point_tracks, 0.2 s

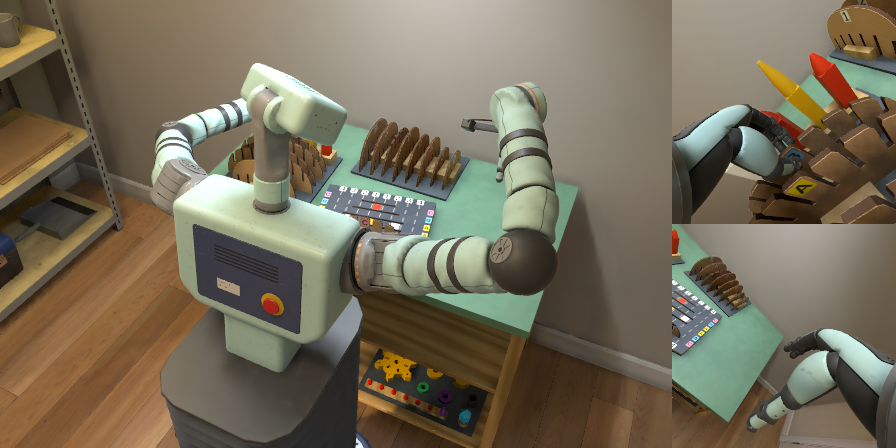R 328 -117 1203, 0 75 67, 45 -60 67, 81, tips 13 -10 103, 18 89 104, 3 90 105. L -153 -271 1909, 5 67 74, -40 69 -60, 15, tips 13 -25 104, 18 -53 105, 4 -53 105. Base. Camera 1190, 0 -74 -67
0: (517.8, 107.8, 1.123)
1: (498.7, 176.4, 1.170)
2: (512.7, 148.6, 1.237)
3: (0.013, -0.010, 0.103)
4: (0.018, 0.089, 0.104)
5: (0.003, 0.090, 0.105)
10: (280.4, 101.8, 1.821)
11: (282.1, 137.5, 1.899)
12: (287.4, 130.5, 1.920)
13: (0.013, -0.025, 0.104)
14: (0.018, -0.053, 0.105)
15: (0.004, -0.053, 0.105)
base: (0.000, 0.000, 0.000)

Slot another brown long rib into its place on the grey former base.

0: (517.9, 107.7, 1.124)
1: (498.6, 176.4, 1.170)
2: (512.6, 148.5, 1.237)
10: (280.6, 101.7, 1.821)
11: (283.2, 136.1, 1.903)
12: (286.5, 131.7, 1.916)
13: (0.013, -0.034, 0.103)
14: (0.018, -0.046, 0.103)
15: (0.004, -0.048, 0.105)
